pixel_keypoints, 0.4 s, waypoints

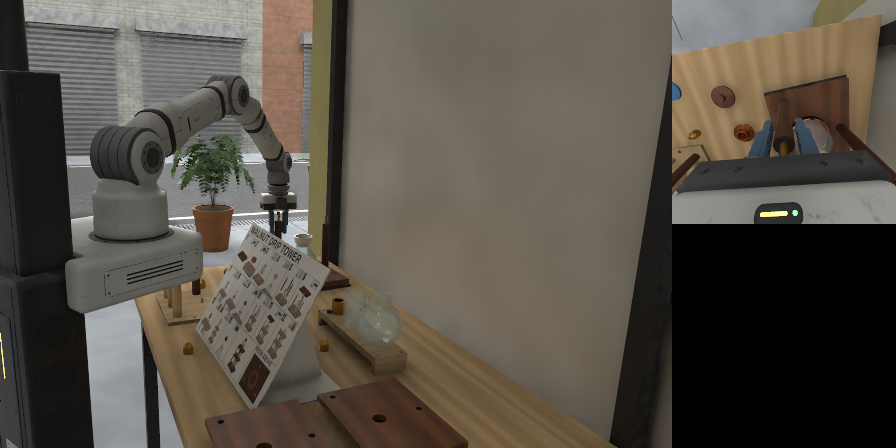R -190 20 1808, -3 98 22, 93 -5 36, 31. Base. Camera 1293, 3 -97 -22

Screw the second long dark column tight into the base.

R442454500439510492444505508 B500500500
